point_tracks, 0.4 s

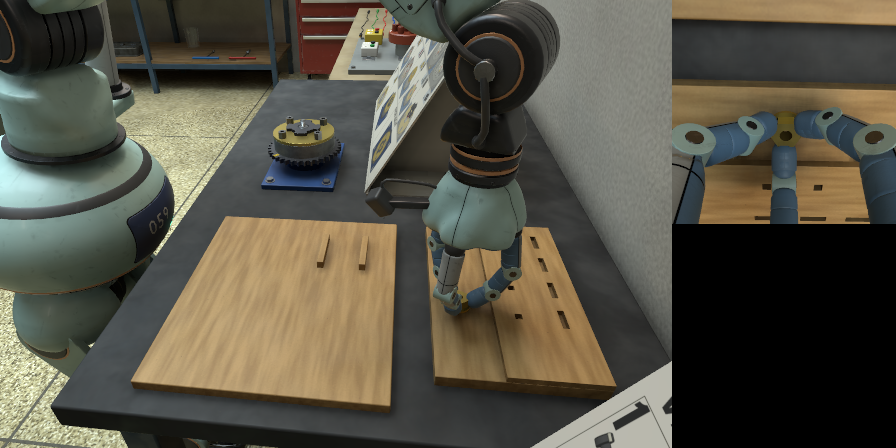R 133 77 505, 2 82 57, 58 -47 66, 14, tips 0 -14 146, 14 9 146, -13 8 146. Base. Camera 1246, -3 -82 -57
0: (475.5, 199.3, 0.437)
1: (451.9, 303.3, 0.493)
2: (464.8, 285.2, 0.516)
3: (0.000, -0.014, 0.146)
4: (0.014, 0.009, 0.146)
5: (-0.013, 0.008, 0.146)
base: (0.000, 0.000, 0.000)

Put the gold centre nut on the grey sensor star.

0: (448.2, 144.2, 0.450)
1: (433.5, 248.7, 0.510)
2: (437.1, 238.3, 0.526)
3: (0.000, -0.006, 0.143)
4: (0.004, 0.002, 0.141)
5: (-0.004, 0.003, 0.141)
